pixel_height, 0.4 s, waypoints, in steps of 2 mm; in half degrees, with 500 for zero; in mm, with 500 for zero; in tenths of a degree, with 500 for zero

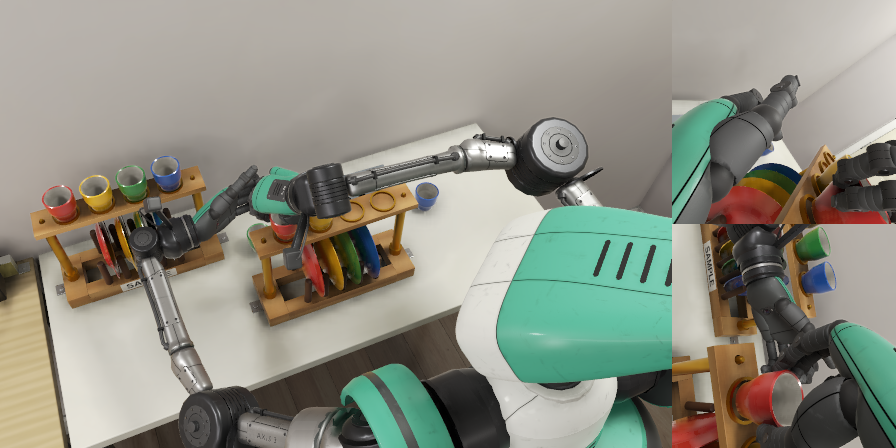R -73 849 657, 14 92 36, -93 -1 38, 44, tips 15 16 124, 24 74 126, 7 74 125, -10 42 56, -22 42 51. L -101 891 703, 98 0 -18, -18 0 -98, 0, tips 64 -95 80, 23 -80 105, 5 -84 111, -13 -78 106, -32 -69 91. Base. Camera 1946, 1 80 60, 100 -2 0

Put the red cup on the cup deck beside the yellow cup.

R282219545499499499486t501509499i500495499m500496499r500500500l500500500 L270210527500499500500t500500500i500500500m500500500r500501500l500500500 B500499500
